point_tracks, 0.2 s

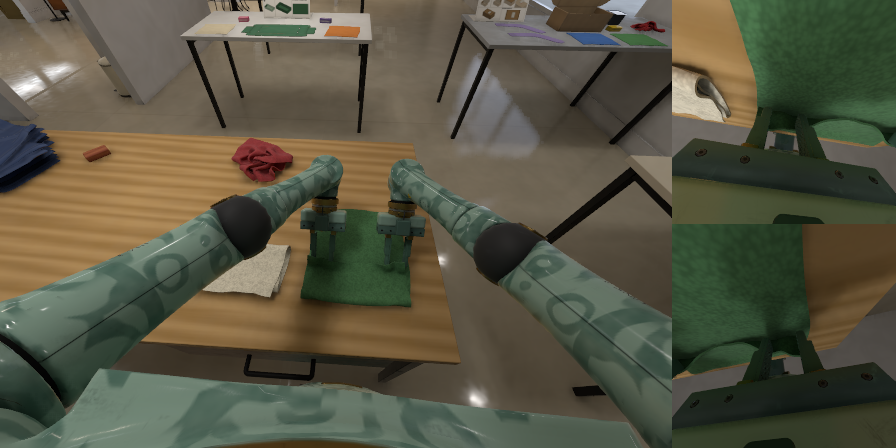R 154 95 623, -6 98 20, 100 7 -6, 34. L -36 83 631, -5 98 20, 100 7 -7, 34. Base. Camera 1422, 0 -60 -80
0: (400.2, 213.9, 0.599)
1: (384.3, 259.1, 0.624)
2: (405.6, 260.7, 0.621)
10: (323.4, 209.4, 0.607)
11: (331.7, 255.8, 0.629)
12: (311.1, 254.2, 0.633)
base: (0.000, 0.000, 0.000)

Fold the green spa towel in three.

0: (401.7, 211.9, 0.601)
1: (385.3, 256.6, 0.629)
2: (407.7, 258.3, 0.626)
10: (321.8, 207.3, 0.608)
11: (330.8, 253.1, 0.634)
12: (309.2, 251.4, 0.638)
